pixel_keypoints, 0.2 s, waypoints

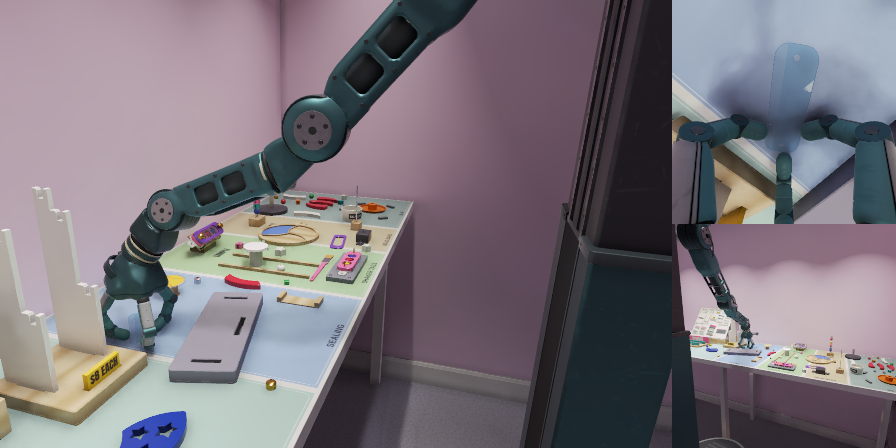R -331 198 780, -3 95 30, 100 1 7, 38, tips 0 -29 137, 25 15 137, -21 12 135. Base. Camera 428, 3 -95 -30

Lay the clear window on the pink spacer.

R301573500294669500321669499t500504498i497498499m500499500
